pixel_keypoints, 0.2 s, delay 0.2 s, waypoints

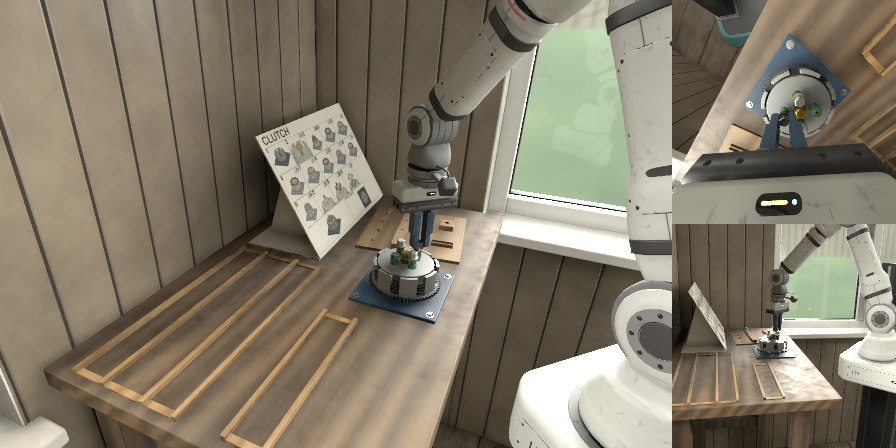R 161 31 851, -1 90 44, -96 12 -26, 12. Base. Camera 507, 1 -90 -44

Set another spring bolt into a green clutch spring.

R588439503587525500577526505 B500500501
